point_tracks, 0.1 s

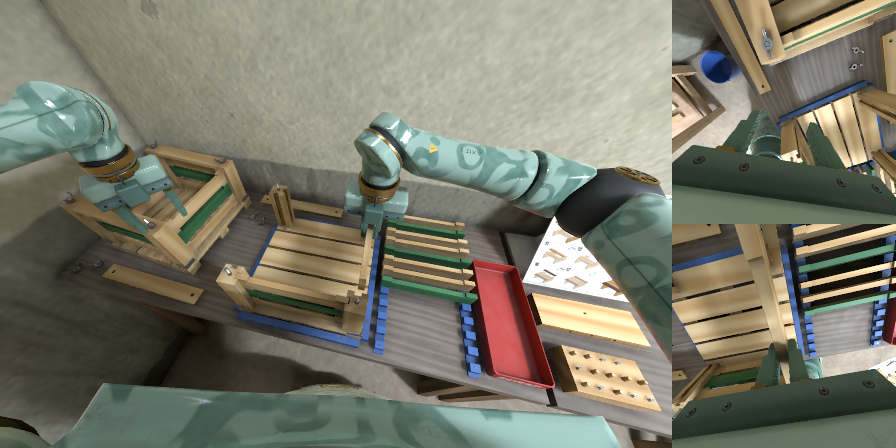R 74 17 494, 0 64 77, 98 15 -13, 12. L -362 -12 467, 0 64 77, 79 -47 39, 66. Base. Camera 1434, 0 -64 -77
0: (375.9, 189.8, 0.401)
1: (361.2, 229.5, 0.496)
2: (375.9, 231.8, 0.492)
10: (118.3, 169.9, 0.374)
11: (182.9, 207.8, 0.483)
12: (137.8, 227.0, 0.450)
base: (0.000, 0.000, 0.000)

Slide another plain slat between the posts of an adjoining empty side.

0: (374.2, 195.9, 0.414)
1: (362.3, 233.8, 0.508)
2: (371.3, 235.4, 0.505)
10: (118.3, 169.9, 0.374)
11: (183.0, 207.8, 0.483)
12: (137.8, 227.0, 0.449)
